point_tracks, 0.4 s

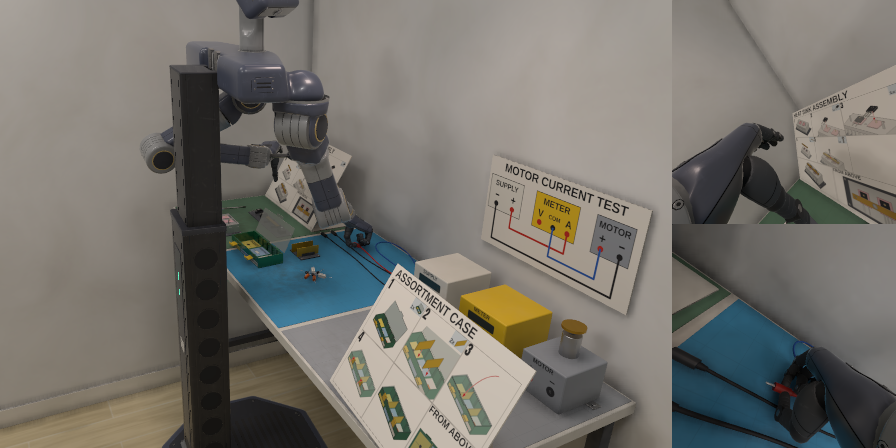R 73 82 2032, -5 93 37, 92 -11 39, 0, tips 16 36 105, 19 55 107, 7 44 68, -10 40 60, -21 40 55. L -204 -207 2097, 11 49 87, -6 87 -48, 96, tips 15 12 123, 21 -106 124, 4 -106 125, -13 -107 122, -28 -104 102. Base. Camera 811, 4 -93 -36
0: (358.9, 214.2, 1.988)
1: (354.0, 247.9, 2.028)
2: (359.3, 247.1, 2.036)
3: (0.016, 0.036, 0.105)
4: (0.019, 0.055, 0.107)
5: (0.007, 0.044, 0.068)
6: (-0.010, 0.040, 0.060)
7: (-0.021, 0.040, 0.055)
10: (269.5, 142.5, 1.993)
11: (274.6, 177.3, 2.069)
12: (278.1, 149.7, 2.125)
13: (0.015, 0.012, 0.123)
14: (0.021, -0.106, 0.124)
15: (0.004, -0.106, 0.125)
16: (-0.013, -0.107, 0.122)
17: (-0.028, -0.104, 0.102)
base: (0.000, 0.000, 0.000)

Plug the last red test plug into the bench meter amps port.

0: (359.8, 208.0, 1.972)
1: (354.8, 242.0, 2.013)
2: (360.3, 241.3, 2.020)
3: (0.020, 0.056, 0.093)
4: (0.023, 0.036, 0.094)
5: (0.007, 0.044, 0.065)
6: (-0.010, 0.041, 0.057)
7: (-0.021, 0.041, 0.052)
10: (269.6, 142.5, 1.993)
11: (274.7, 177.3, 2.069)
12: (278.2, 149.7, 2.125)
